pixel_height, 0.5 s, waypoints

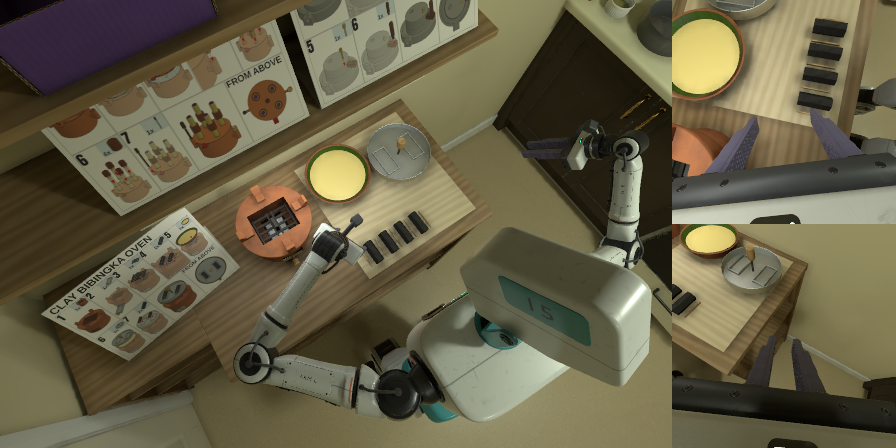R 585 1035 591, -55 74 38, 57 1 82, 26. L 41 1107 324, 23 92 32, 81 1 -59, 84. Base. Camera 1229, 0 95 32, 100 0 0

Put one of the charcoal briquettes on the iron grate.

R528149194 L369249084498541501500 B500500500
